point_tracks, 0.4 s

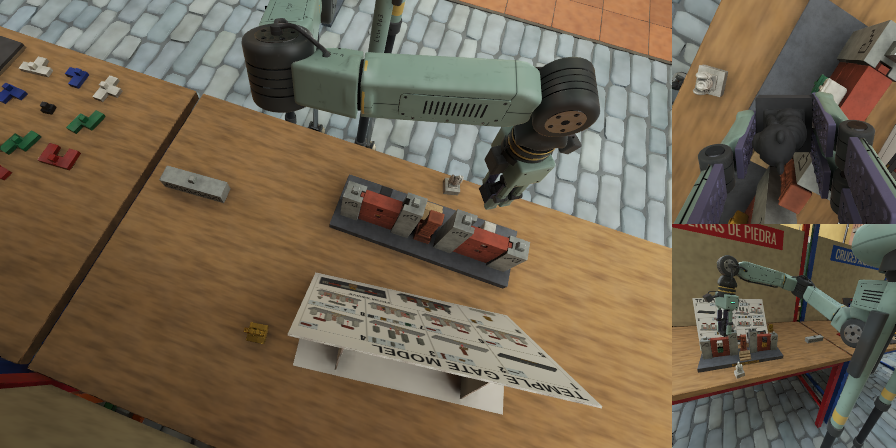R 295 -64 654, 8 36 93, 18 91 -37, 36. Base. Camera 761, 5 -36 -93
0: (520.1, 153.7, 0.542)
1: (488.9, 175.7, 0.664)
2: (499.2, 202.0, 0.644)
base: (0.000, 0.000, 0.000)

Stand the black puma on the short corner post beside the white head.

0: (554.5, 197.7, 0.533)
1: (527.9, 217.9, 0.649)
2: (526.2, 241.4, 0.632)
